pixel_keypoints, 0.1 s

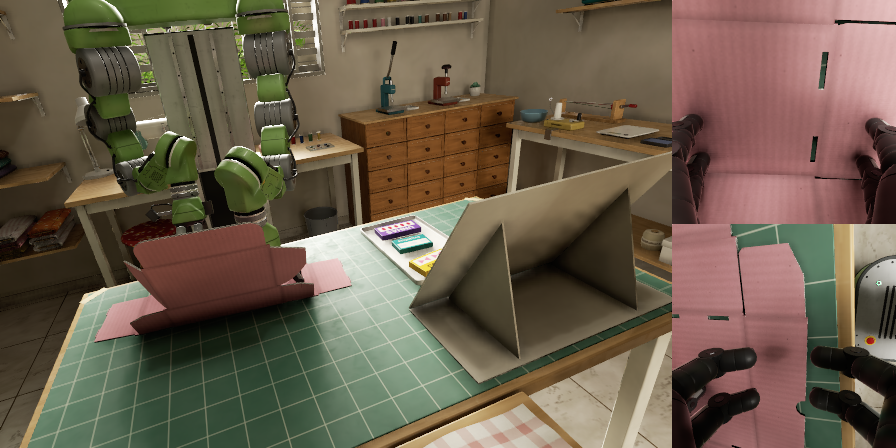R -318 86 890, 16 98 14, -20 -11 97, 39, tips 19 -27 131, 18 27 131, -18 28 130, -18 -28 131. L -146 137 793, 10 91 39, 96 -19 19, 126, tips 19 75 146, 18 -75 146, -18 -74 146, -18 75 147. Base. Camera 453, -9 -91 -41

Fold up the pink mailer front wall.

R353478499362559496365550503t500499500i500499500m500500500r500500500 L419530513464593511398617514t500499501i500502501m500500500r500498500 B500500500
